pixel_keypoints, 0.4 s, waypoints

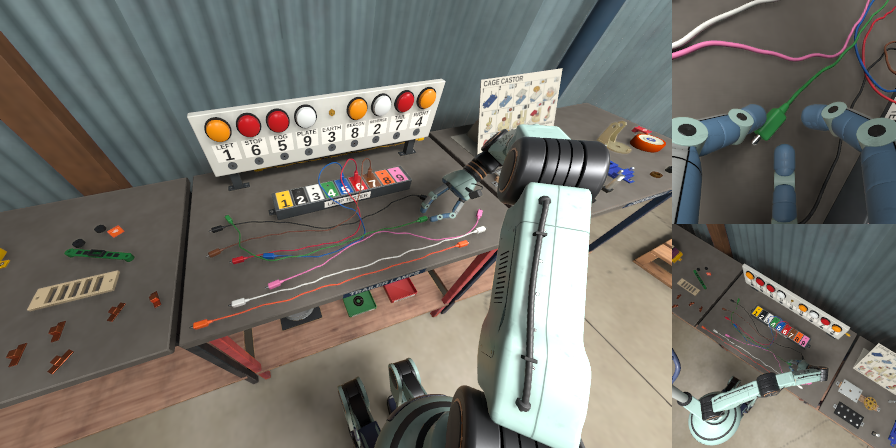R 280 -37 726, -67 67 32, -64 -74 21, 32, tips 0 -24 147, 20 12 147, -20 12 147. Base. Head -18 50. Camera 567, 0 -65 -76

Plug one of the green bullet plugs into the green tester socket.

R621419422589471438581455454t500501499i500500500m500500500 B500500500 E500500
